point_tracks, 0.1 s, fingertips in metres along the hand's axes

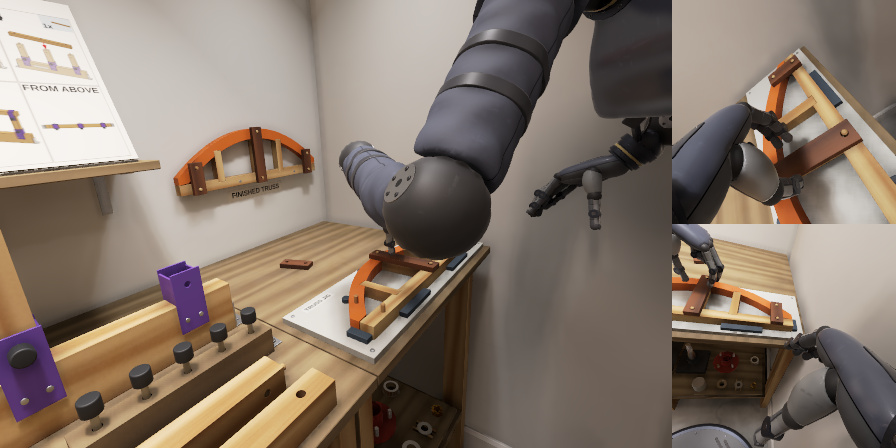R 457 -15 652, -28 95 12, -49 -25 83, 96, tips 15 -12 123, 21 106 124, 4 106 125, -13 107 122, -28 104 102. L 137 45 709, 9 96 28, -63 27 -72, 41, tips 15 -18 124, 24 -74 126, 6 -74 126, -10 -42 57, -22 -41 51. Camera 327, -7 -96 -28
0: (583.3, 157.5, 0.638)
1: (594.2, 222.6, 0.604)
2: (532.2, 209.2, 0.701)
3 thumb: (0.015, -0.012, 0.123)
4 index: (0.021, 0.106, 0.124)
5 middle: (0.004, 0.106, 0.125)
6 ring: (-0.013, 0.107, 0.122)
7 little: (-0.028, 0.104, 0.102)
10: (395.4, 189.7, 0.676)
11: (390.2, 248.0, 0.687)
12: (404.0, 239.2, 0.732)
13 thumb: (0.015, -0.018, 0.124)
14 index: (0.024, -0.074, 0.126)
15 middle: (0.006, -0.074, 0.126)
16 ring: (-0.010, -0.042, 0.057)
17 little: (-0.022, -0.041, 0.051)

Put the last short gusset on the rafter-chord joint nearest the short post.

0: (583.1, 157.6, 0.638)
1: (594.0, 222.6, 0.604)
2: (532.1, 209.3, 0.701)
10: (371.8, 185.1, 0.691)
11: (366.9, 242.9, 0.699)
12: (382.0, 233.1, 0.752)
13 thumb: (0.015, -0.015, 0.124)
14 index: (0.024, -0.079, 0.125)
15 middle: (0.006, -0.080, 0.126)
16 ring: (-0.010, -0.041, 0.060)
17 little: (-0.022, -0.040, 0.055)
